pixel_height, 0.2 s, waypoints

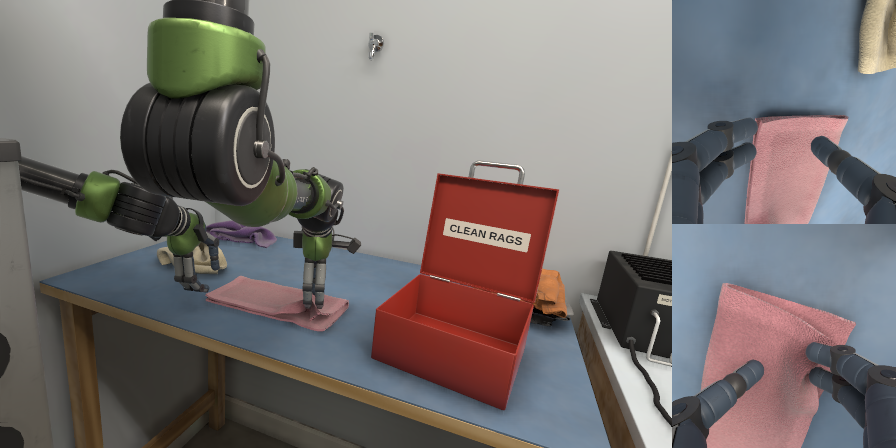R -18 350 762, 2 100 5, -3 5 -100, 36, tips 0 -25 145, 12 26 146, -12 28 146. L -249 339 802, 23 90 38, 25 -43 87, 44, tips 0 31 145, 12 -30 147, -12 -30 147. Base. Camera 397, 2 25 97, 100 -7 0

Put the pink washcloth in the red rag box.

R309273088500500500504t500496501i500501500m500500500 L195256097500500500499t500500500i500500500m500499500 B500500500
